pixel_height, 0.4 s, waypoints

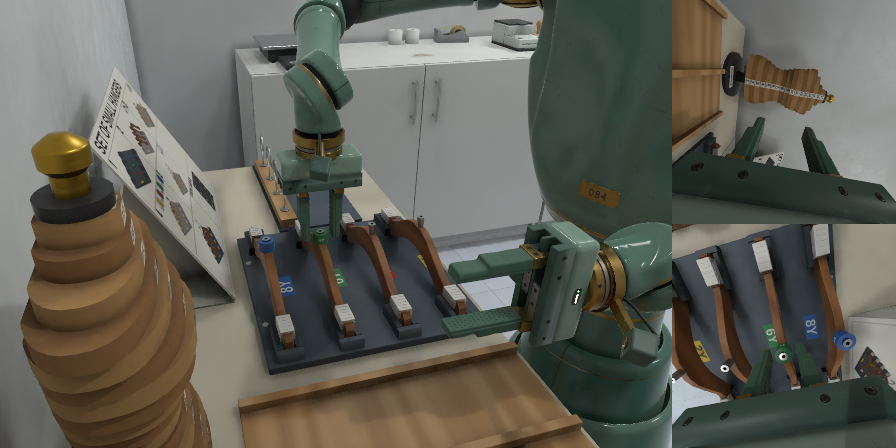R -23 383 673, 0 100 0, -96 0 -28, 33. L 116 298 392, -96 0 -27, 0 -100 0, 52. Base. Camera 487, 0 49 87, 100 0 0

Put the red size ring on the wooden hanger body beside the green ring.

R313199125500513500503 L460299189500499500500 B500500500
